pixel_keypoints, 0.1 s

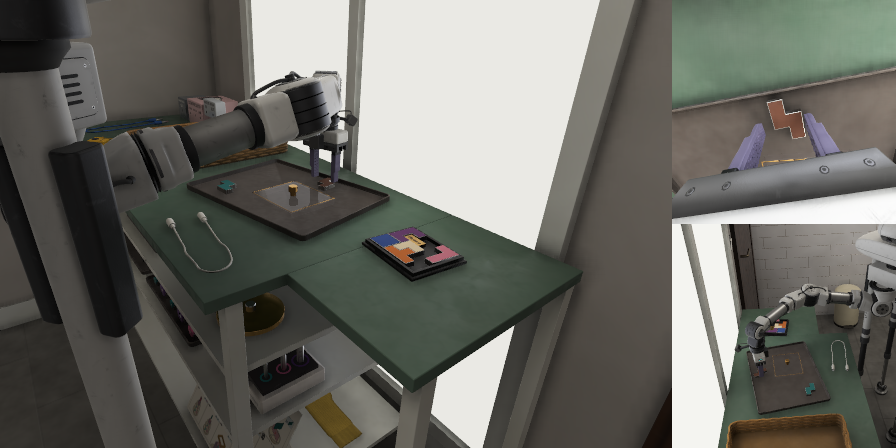R -29 -128 1123, -3 91 42, 78 29 -55, 55. Base. Camera 403, 3 -90 -43

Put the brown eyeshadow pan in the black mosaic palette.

R490360500478424500500433500 B500500500
